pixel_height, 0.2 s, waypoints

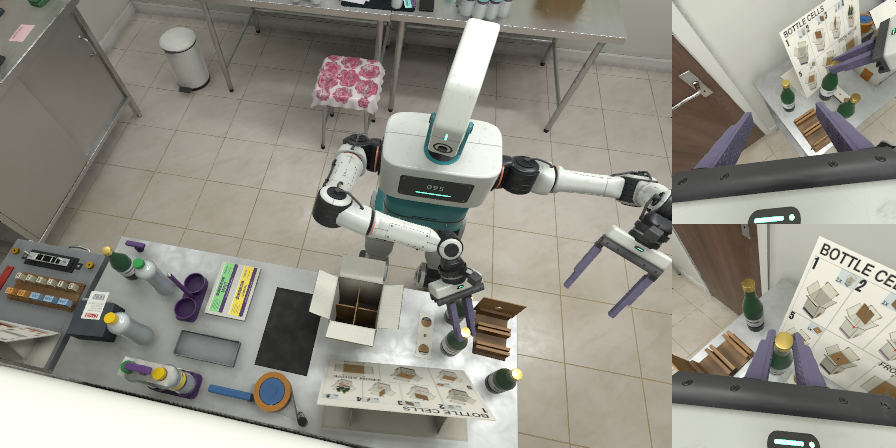R 317 1089 262, 24 71 -66, -94 0 -34, 28. L 585 941 309, -46 71 -53, -76 0 66, 100. Base. Camera 1315, -2 88 48, 100 2 0

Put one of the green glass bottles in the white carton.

R452319320499481500472 L589296375500500499500 B500500500
